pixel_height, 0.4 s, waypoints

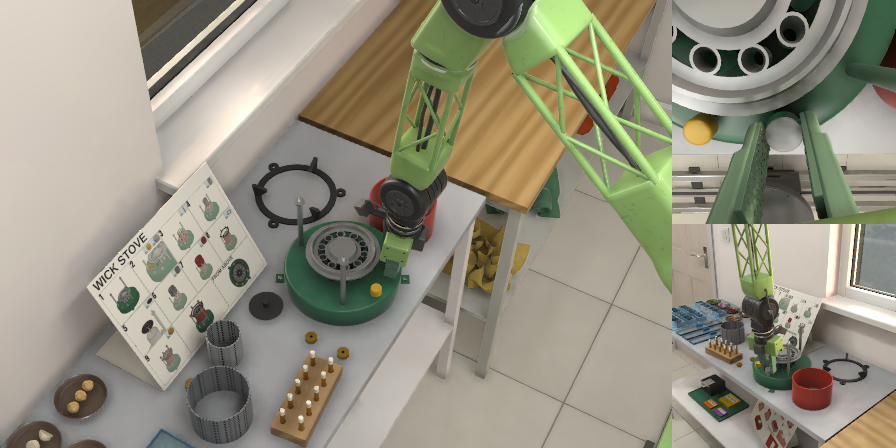R 110 1390 1109, -10 99 8, 27 -5 96, 26. Base. Camera 1445, 0 75 66, 100 0 0

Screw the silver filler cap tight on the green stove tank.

R391267054497535503515 B500500500
